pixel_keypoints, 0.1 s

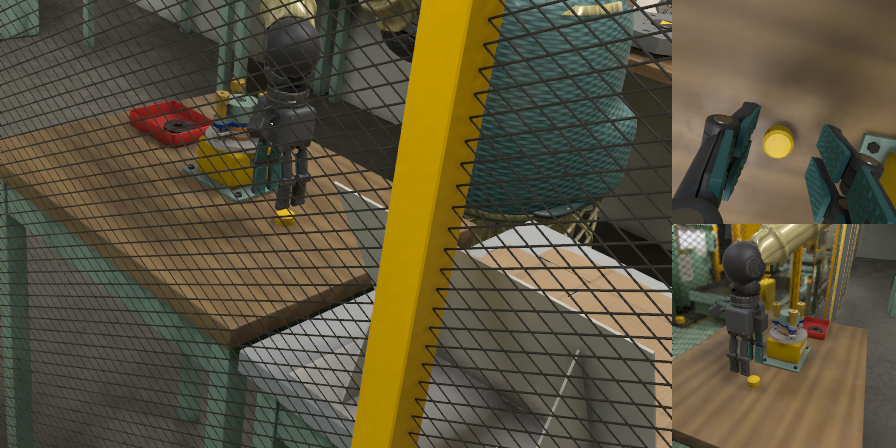R -91 -55 1516, -12 88 47, -64 -43 64, 50. Camera 726, 12 -88 -46

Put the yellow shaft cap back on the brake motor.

R449354505456471505427446503
